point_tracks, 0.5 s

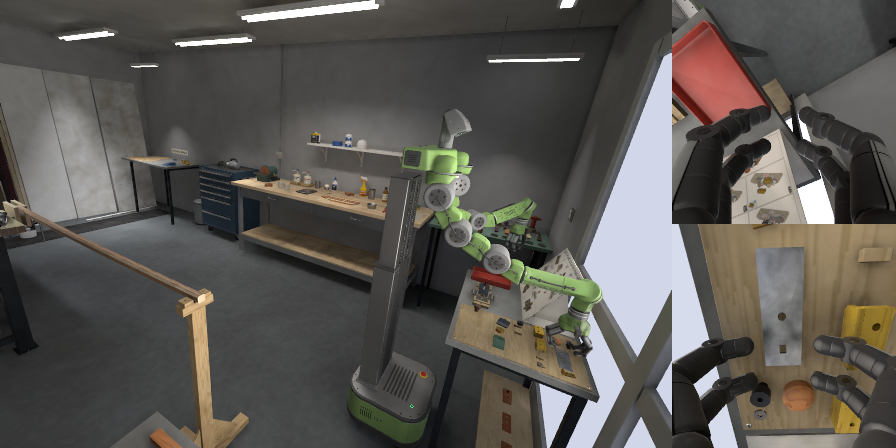R 875 480 1138, -9 94 32, -86 -23 45, 49, tips 18 -32 131, 18 33 132, -18 32 131, -18 -33 131. L 1028 139 1714, -9 95 32, 88 -7 46, 26, tips 18 21 146, 18 -21 147, -18 -21 147, -18 21 147. Base. Camera 766, 8 -94 -32
0: (573.6, 321.7, 1.100)
1: (574.0, 351.7, 1.123)
2: (552.2, 344.2, 1.154)
3: (0.018, -0.032, 0.131)
4: (0.018, 0.033, 0.132)
5: (-0.018, 0.032, 0.131)
6: (-0.018, -0.033, 0.131)
10: (518.6, 227.6, 1.677)
11: (515.2, 246.6, 1.725)
12: (510.4, 247.5, 1.704)
13: (0.018, 0.021, 0.146)
14: (0.018, -0.021, 0.147)
15: (-0.018, -0.021, 0.147)
16: (-0.018, 0.021, 0.147)
base: (0.000, 0.000, 0.000)

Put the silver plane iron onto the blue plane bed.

0: (572.0, 326.7, 1.108)
1: (572.5, 356.4, 1.130)
2: (551.0, 348.9, 1.161)
3: (0.018, -0.032, 0.132)
4: (0.018, 0.032, 0.132)
10: (518.8, 227.6, 1.676)
11: (515.3, 246.7, 1.724)
12: (510.5, 247.6, 1.703)
